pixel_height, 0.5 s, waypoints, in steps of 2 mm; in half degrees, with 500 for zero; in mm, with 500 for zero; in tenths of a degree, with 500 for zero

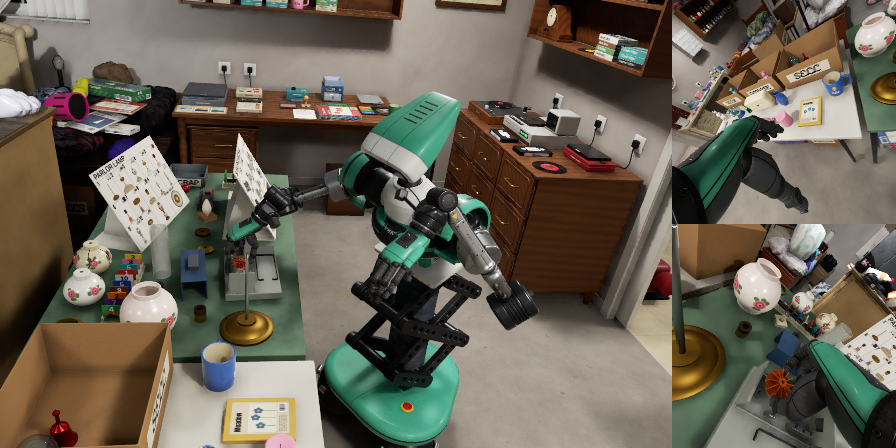R -213 834 1324, 0 100 1, -98 0 -20, 24, tips 14 20 124, 14 74 125, 6 45 63, -10 43 56, -22 42 51. L 176 653 978, -1 100 0, 78 1 62, 96, tips 15 12 123, 21 -106 124, 4 -106 125, -13 -107 122, -28 -104 102. Base. Camera 1701, 4 46 89, 100 -8 0

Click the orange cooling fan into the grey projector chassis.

R241274407498501500485t502529492i505471491m500500500r500500500l501499500 L389284524500501499500 B500500500
